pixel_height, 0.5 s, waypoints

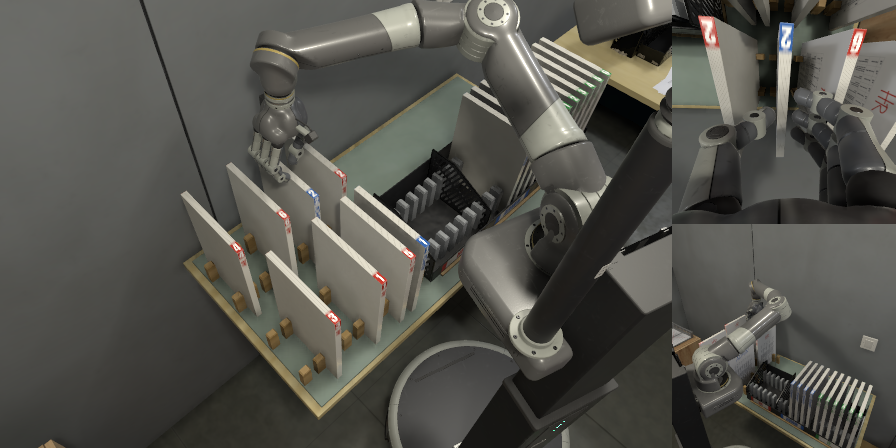R -132 921 822, -4 100 -4, -74 -6 -67, 22, tips 0 -24 176, 30 21 178, 0 21 178, -30 22 178. Base. Camera 1261, -1 82 58, 100 2 0

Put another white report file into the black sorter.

R283169313500501501499t500500500i500499500m500499500r500499500 B500500500
